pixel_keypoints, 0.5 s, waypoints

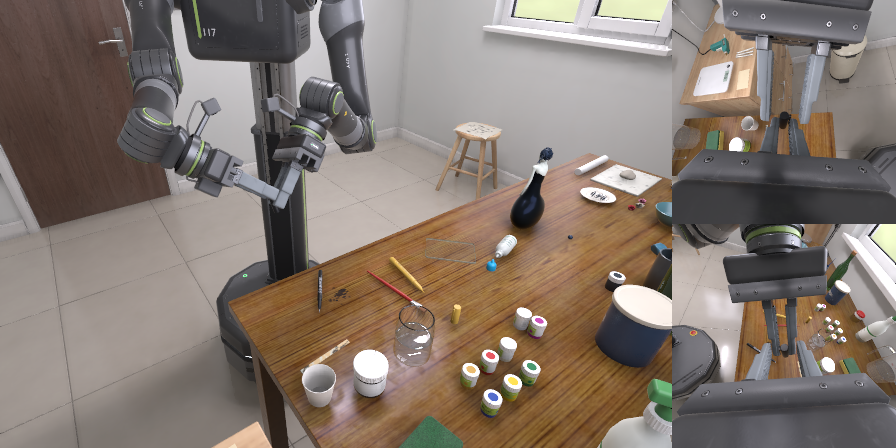R -125 -57 719, 78 37 51, 50 12 -86, 36. L -105 -43 733, -38 92 -10, -51 -12 85, 13. Camera 626, 0 -84 -54

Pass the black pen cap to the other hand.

R367408502425452502436453502 L467375500439463492444464508
